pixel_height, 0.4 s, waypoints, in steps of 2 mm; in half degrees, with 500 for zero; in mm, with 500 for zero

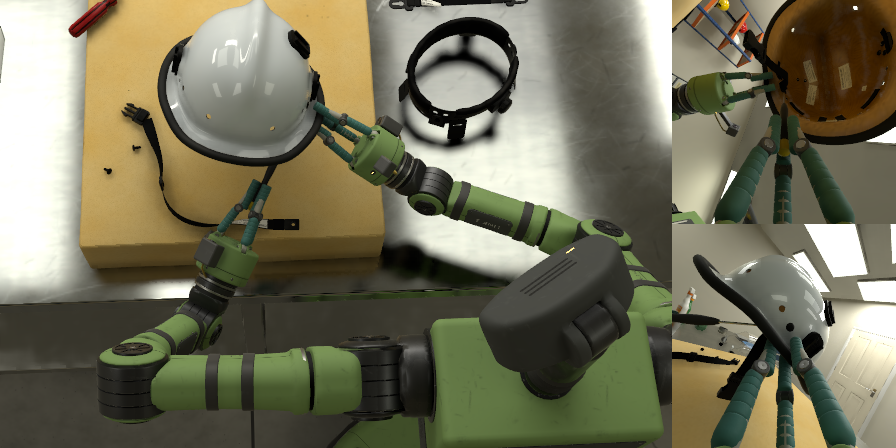R 30 1426 764, -83 -44 35, 54 -80 26, 18. L -51 1454 648, 42 -39 82, -91 -12 41, 10. Camera 2586, 4 92 38, 100 -4 0

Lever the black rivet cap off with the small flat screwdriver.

R314114581501500502482 L260190566501500501491
